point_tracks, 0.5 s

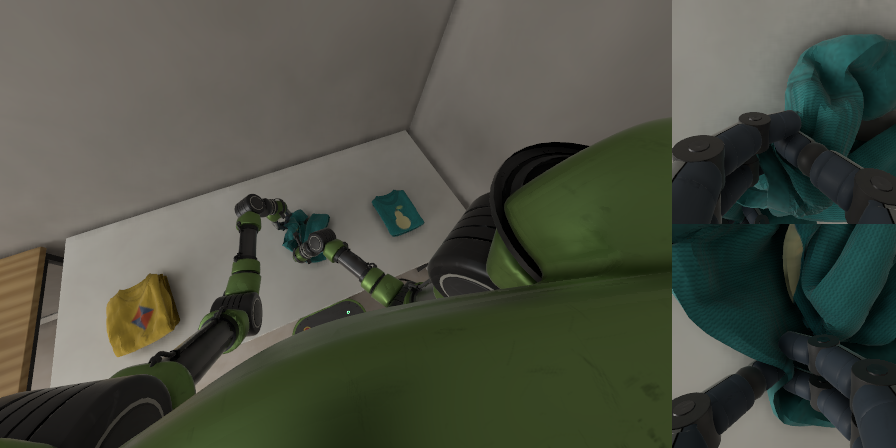R -136 131 959, -13 19 97, 85 -49 21, 0, tips 0 -6 146, 12 6 148, -12 5 146. L -219 1 964, 9 46 88, 66 -69 29, 0, tips 0 3 144, 12 1 145, -12 -5 148. Base. Camera 964, 0 -43 -90
0: (303.1, 251.9, 0.843)
1: (301.2, 254.9, 0.957)
2: (305.2, 252.5, 0.961)
3: (0.000, -0.006, 0.146)
4: (0.012, 0.006, 0.148)
5: (-0.012, 0.005, 0.146)
10: (275.0, 208.7, 0.858)
11: (285.8, 221.6, 0.967)
12: (282.4, 224.8, 0.961)
13: (0.000, 0.003, 0.144)
14: (0.012, 0.001, 0.145)
15: (-0.012, -0.005, 0.148)
base: (0.000, 0.000, 0.000)

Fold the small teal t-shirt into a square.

0: (302.8, 258.4, 0.829)
1: (301.0, 261.1, 0.944)
2: (305.3, 258.9, 0.948)
3: (0.000, 0.022, 0.129)
4: (0.012, -0.018, 0.135)
5: (-0.012, -0.015, 0.135)
10: (275.9, 214.0, 0.869)
11: (286.3, 226.1, 0.978)
12: (282.8, 229.2, 0.972)
13: (0.000, -0.021, 0.129)
14: (0.012, 0.018, 0.136)
15: (-0.012, 0.019, 0.134)
